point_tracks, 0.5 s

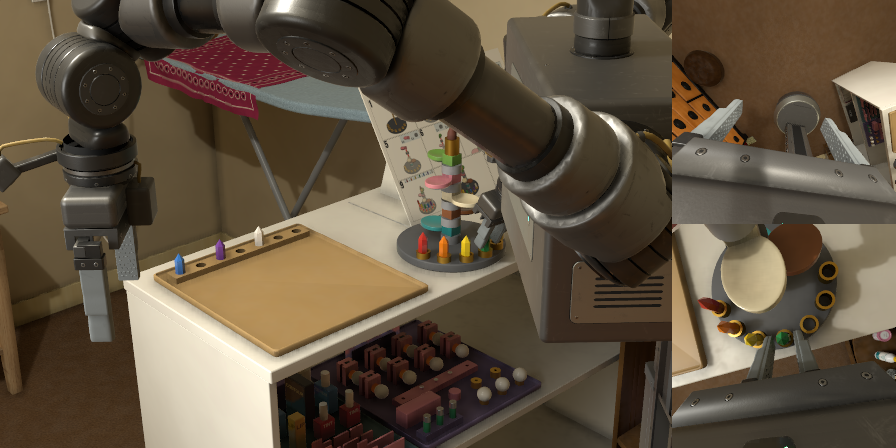R 283 26 2034, -25 66 71, 81 -26 52, 27. L -205 67 1021, 3 91 40, 2 -40 91, 110. Camera 1688, -3 -91 -40
0: (510.8, 193.2, 1.949)
1: (477.9, 240.6, 2.021)
2: (496.9, 233.9, 2.046)
10: (99.5, 174.9, 0.973)
11: (128.2, 264.5, 1.081)
12: (99.7, 329.5, 0.962)

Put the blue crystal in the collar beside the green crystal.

0: (480.4, 171.7, 1.893)
1: (446.1, 219.7, 1.967)
2: (465.8, 213.0, 1.992)
10: (99.4, 175.3, 0.972)
11: (128.1, 264.8, 1.080)
12: (99.7, 329.9, 0.961)
